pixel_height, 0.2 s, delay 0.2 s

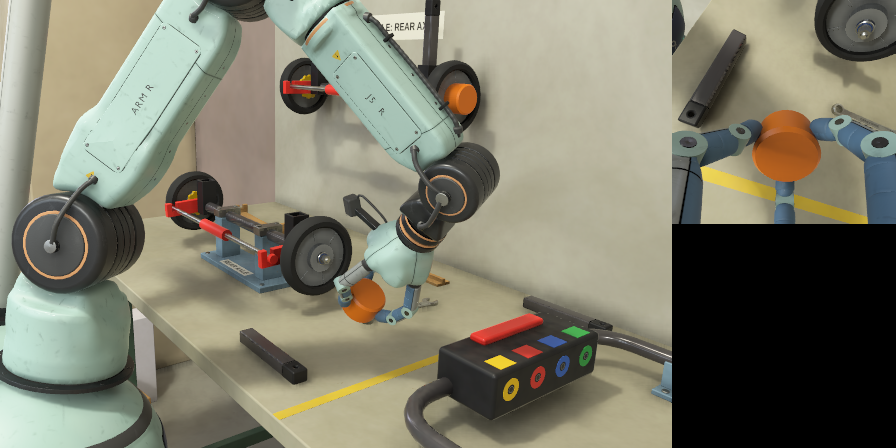R 47 321 821, -38 77 52, 85 7 52, 48, tips 0 -29 146, 28 17 145, -29 18 146. Base. Camera 422, 1 25 97, 100 -2 0

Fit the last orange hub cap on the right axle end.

R351274107522516540485t500528488i462480477m539480476 B500500500
